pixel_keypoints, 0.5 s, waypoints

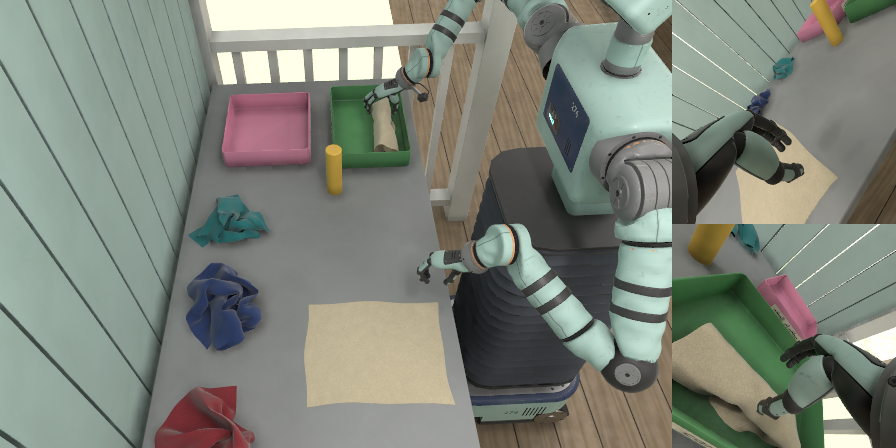R 134 -335 1570, -7 54 84, -100 -7 -3, 59, tips 12 4 104, 18 75 105, 3 75 105. L 219 118 1152, -6 63 78, 97 23 -10, 29, tips 12 -19 105, 18 -60 105, 3 -60 106. Base. Camera 1067, -2 -65 -76

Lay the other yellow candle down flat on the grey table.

R541259478551325453519319459t500493500i500507500m500507500 L612530500609584500589577499t500500500i500500500m500500500 B500500500
